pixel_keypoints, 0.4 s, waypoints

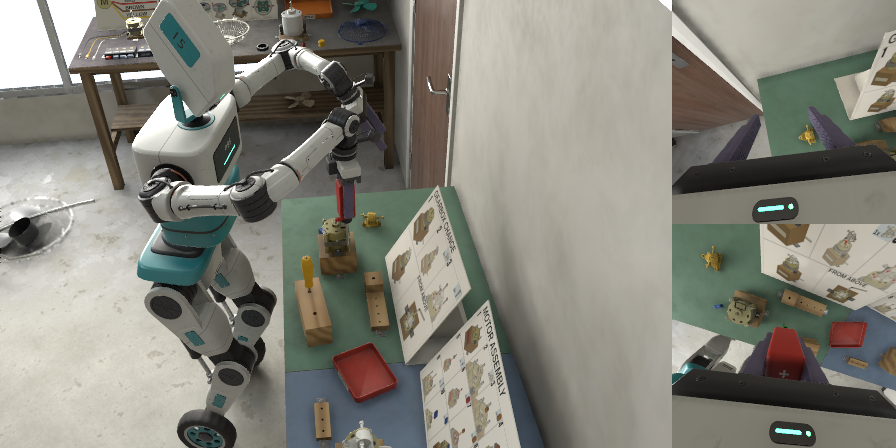R 26 -43 1853, 3 78 63, 27 60 -75, 42. L 141 -267 2180, 57 65 51, -3 63 -77, 90. Base. Camera 1456, -4 -77 -63

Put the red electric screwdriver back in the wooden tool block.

R474485461474530462477549465 L523328500545384500544356500 B500500500
